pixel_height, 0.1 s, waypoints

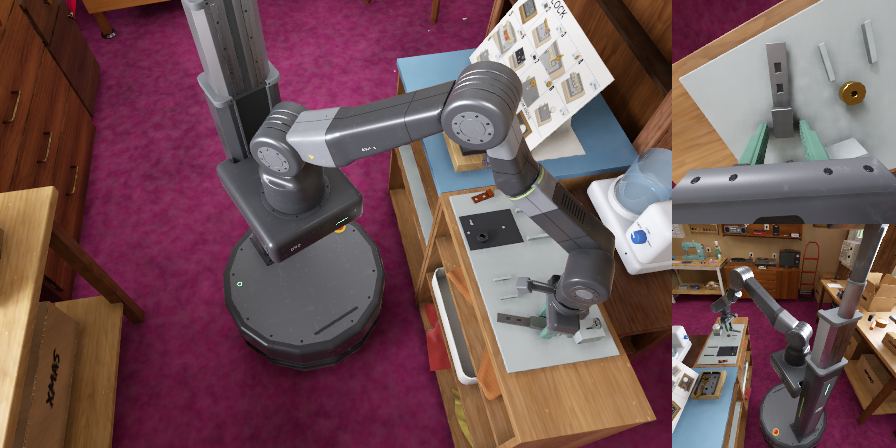R 411 1022 374, 0 100 -1, 19 1 98, 40. Base. Camera 1044, -3 85 53, 100 4 0

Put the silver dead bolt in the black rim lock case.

R545322022501499500460 B500500500
